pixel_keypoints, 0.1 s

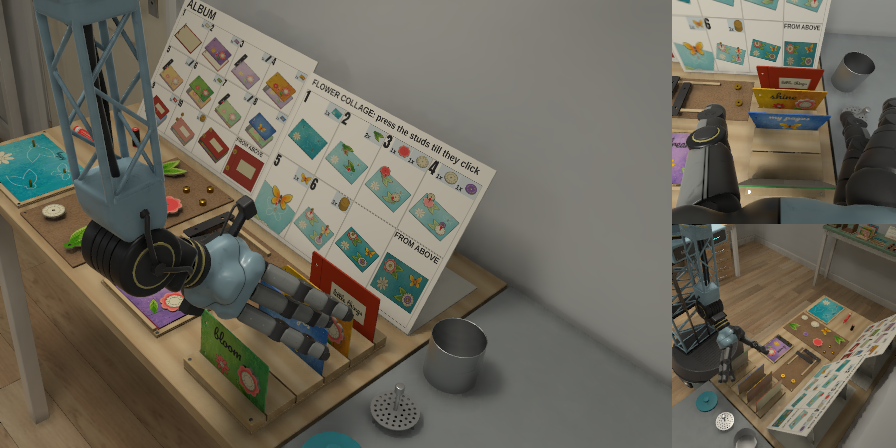R -85 85 1051, 51 20 84, 69 48 -54, 152, tips 0 -93 176, 30 124 157, 0 91 178, -30 125 157. Base. Camera 1666, 10 -80 -59

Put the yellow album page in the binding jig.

R390577497406547497486642497t500500500i500500500m500500500r500500500 B500500500
